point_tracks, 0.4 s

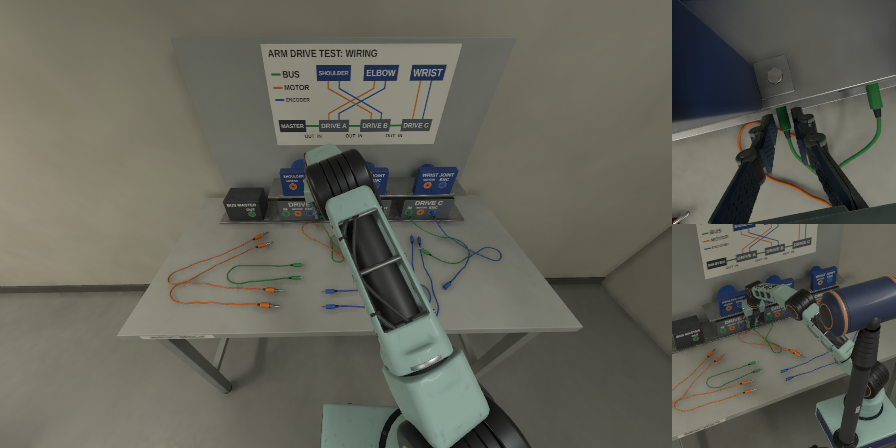R -58 -41 939, 0 50 87, 100 -2 2, 22. Base. Camera 664, 0 -74 -67
0: (318.5, 194.5, 0.835)
1: (315.0, 212.8, 0.939)
2: (325.5, 212.6, 0.939)
base: (0.000, 0.000, 0.000)

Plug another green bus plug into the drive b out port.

0: (323.7, 193.4, 0.800)
1: (319.2, 212.6, 0.903)
2: (330.2, 212.3, 0.905)
